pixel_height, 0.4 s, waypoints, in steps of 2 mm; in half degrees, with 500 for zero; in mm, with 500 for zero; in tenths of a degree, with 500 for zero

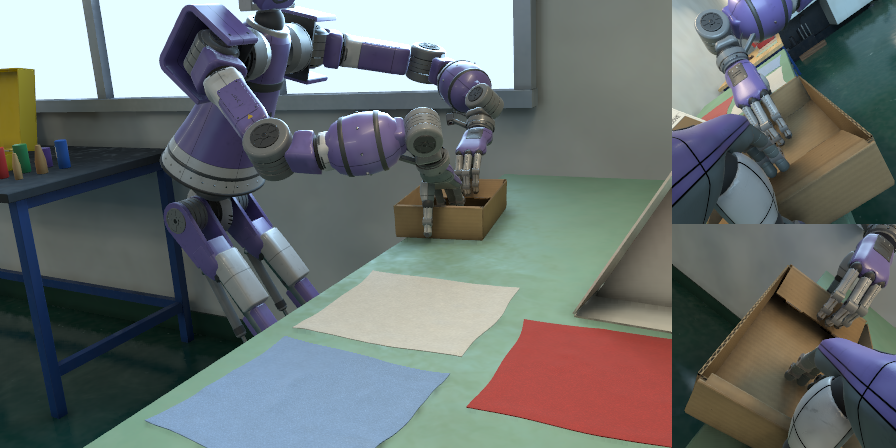R 173 407 1415, -2 100 -7, 45 7 89, 96, tips 15 -12 123, 21 106 124, 3 111 125, -13 107 121. L 263 380 1599, -7 98 -17, 38 19 91, 54, tips 15 -16 125, 21 -83 125, 4 -86 125, -12 -80 122. Base. Camera 1228, -2 27 96, 100 8 0

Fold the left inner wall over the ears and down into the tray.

R437229406497500503500t500501500i500500500m500496502r500500500 L467191420511500495485t500493499i499509499m500508499r500503500 B500500500
